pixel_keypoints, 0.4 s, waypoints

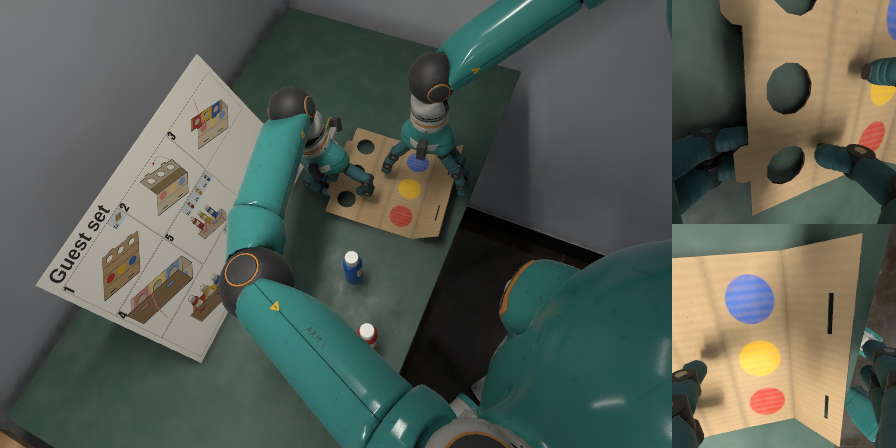R 166 -90 893, 11 52 85, 92 26 -28, 126, tips 0 -75 145, 12 73 147, -12 74 147. L 24 -62 927, 40 50 77, 85 12 -52, 45, tips 0 31 130, 12 -30 131, -12 -31 130. Base. Camera 828, -8 -42 -90

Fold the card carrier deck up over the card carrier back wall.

R590378533550426529623453531i500500500m500500500 L485395499527453498496449501t500500500i500500500m500500501 B500500500
